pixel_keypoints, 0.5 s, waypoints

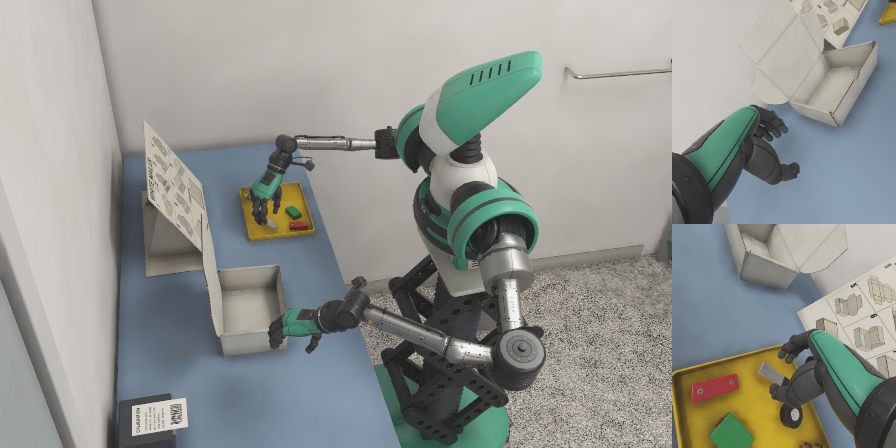R -202 -27 2038, -4 78 62, -57 49 -66, 42, tips 15 18 124, 24 75 125, 6 75 125, -10 40 66, -21 39 59. L -91 265 1516, -19 73 66, 91 38 -16, 52, tips 15 -13 124, 21 -80 125, 4 -80 125, -13 -81 121, -28 -83 109. Base. Camera 2150, 3 -79 -62

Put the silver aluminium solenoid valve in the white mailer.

R432453512437495509428506515t501510499i499495500m500495498r500500500l500500500 L467623500474685500444663501t500500500i500500500m500500500r500500500l500500500
